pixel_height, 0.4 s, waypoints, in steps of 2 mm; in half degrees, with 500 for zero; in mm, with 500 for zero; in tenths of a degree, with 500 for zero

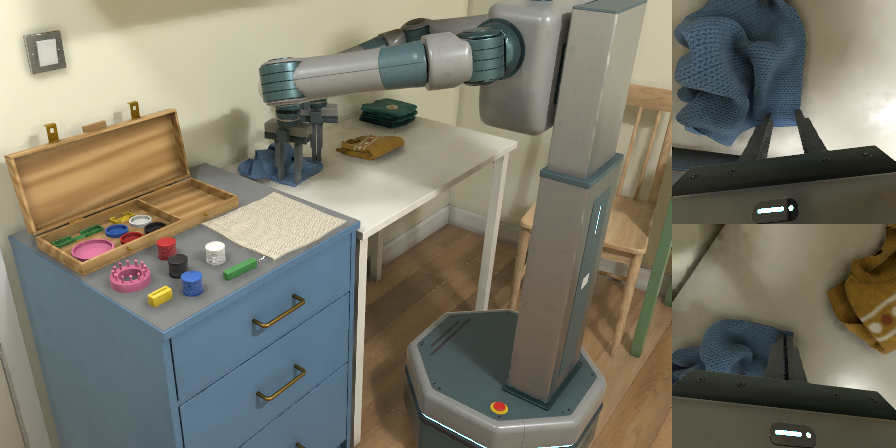R -52 771 1942, 0 100 0, 100 0 -3, 4. L -127 771 1775, 0 100 -1, 93 0 -38, 42. Base. Camera 1548, 0 46 89, 100 -1 0

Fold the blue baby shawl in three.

R316156388500500500498 L289178386501499500496 B500500500
